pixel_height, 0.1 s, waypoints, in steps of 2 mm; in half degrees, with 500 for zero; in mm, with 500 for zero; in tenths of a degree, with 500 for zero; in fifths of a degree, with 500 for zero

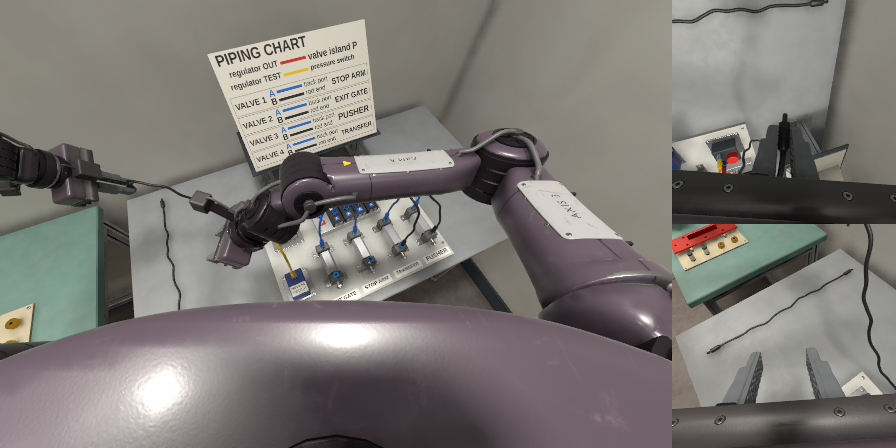R -243 463 194, -72 69 7, 9 0 100, 44. L -494 464 345, 24 89 40, -26 -34 91, 11. Base. Head 0 62. Camera 1564, 0 88 47, 100 0 0

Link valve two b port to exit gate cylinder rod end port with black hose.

R217244550 L114167586503500489489 B500500500 E495500
